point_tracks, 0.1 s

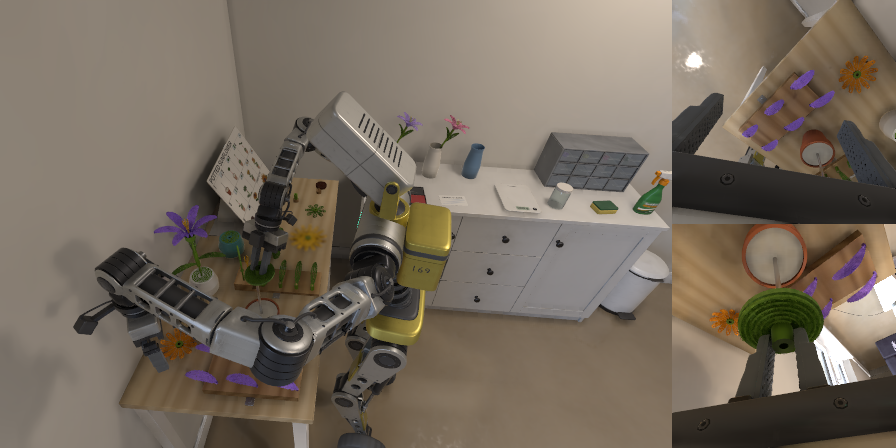R -208 117 1001, -24 91 34, 86 36 -36, 20. L -358 233 744, -4 75 66, -45 -61 66, 110. Base. Camera 1031, 4 -75 -66
0: (265.8, 226.1, 0.961)
1: (252.1, 263.5, 1.008)
2: (263.7, 269.5, 0.994)
10: (138.3, 302.9, 0.664)
11: (152.7, 314.2, 0.786)
12: (161.3, 367.0, 0.701)
base: (0.000, 0.000, 0.000)

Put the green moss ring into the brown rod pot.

0: (262.3, 230.6, 0.955)
1: (248.6, 268.0, 1.002)
2: (260.2, 274.1, 0.988)
